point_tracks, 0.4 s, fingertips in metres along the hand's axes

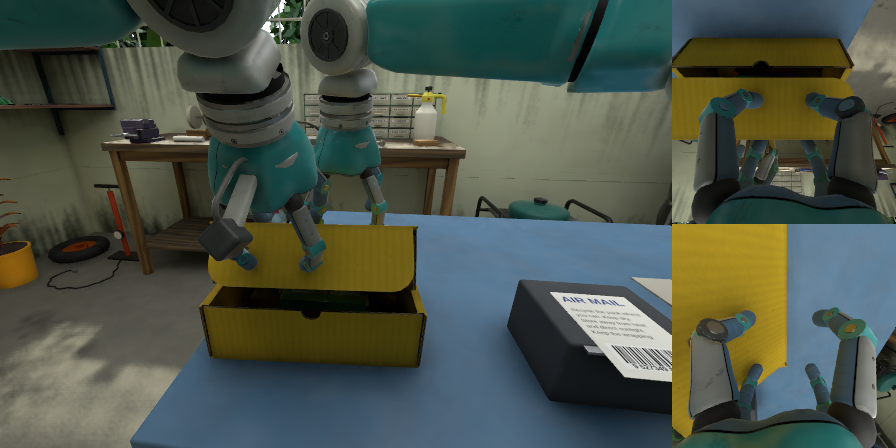R 14 -12 417, 2 82 57, 75 -39 53, 81, tips 0 -47 123, 47 0 123, 0 48 123, -47 0 123. L -55 14 304, 2 66 75, -74 52 -43, 64, tips 0 39 123, 39 0 123, 0 -38 123, -39 0 124. Base. Head 0 22. Camera 276, 0 -93 -38
0: (344.7, 128.0, 0.349)
1: (316.2, 228.9, 0.390)
2: (370.0, 201.8, 0.444)
3 thumb: (0.000, -0.047, 0.123)
4 index: (0.047, 0.000, 0.123)
5 middle: (0.000, 0.048, 0.123)
6 ring: (-0.047, 0.000, 0.123)
10: (254.8, 131.4, 0.214)
11: (245.2, 259.8, 0.286)
12: (313.0, 215.5, 0.322)
13 thumb: (0.000, 0.039, 0.123)
14 index: (0.039, 0.000, 0.123)
15 middle: (0.000, -0.038, 0.123)
16 ring: (-0.039, 0.000, 0.124)
base: (0.000, 0.000, 0.000)
head: (0.000, 0.386)

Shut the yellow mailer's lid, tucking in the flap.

0: (344.6, 129.4, 0.350)
1: (316.0, 230.3, 0.390)
2: (370.2, 202.7, 0.445)
3 thumb: (0.000, -0.048, 0.123)
4 index: (0.048, 0.000, 0.123)
5 middle: (0.000, 0.047, 0.123)
6 ring: (-0.048, 0.000, 0.123)
10: (249.8, 144.6, 0.206)
11: (246.2, 261.6, 0.290)
12: (312.3, 213.5, 0.321)
14 index: (0.037, 0.000, 0.123)
15 middle: (0.000, -0.038, 0.124)
16 ring: (-0.038, 0.000, 0.123)
